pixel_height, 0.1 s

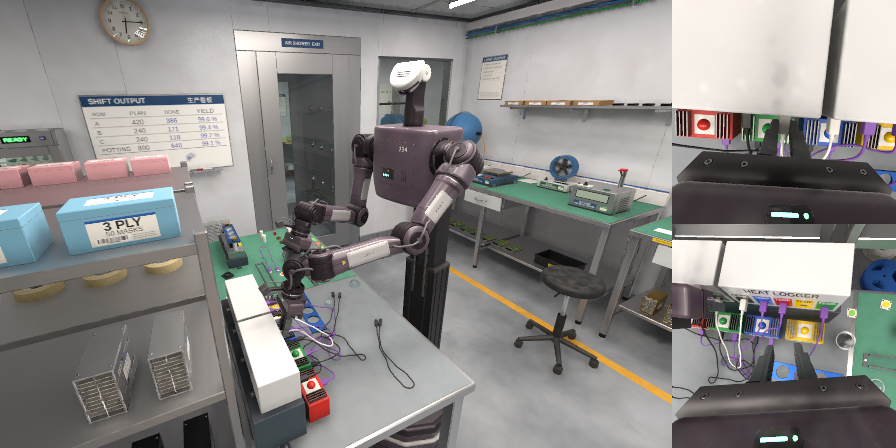R -179 554 997, -32 88 -34, -62 7 78, 28. L -169 649 786, -23 97 -11, -43 0 90, 14. Base. Camera 790, -1 36 93, 100 2 0

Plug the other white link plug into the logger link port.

R287268235500500500500 L278331143499499503486 B500500500
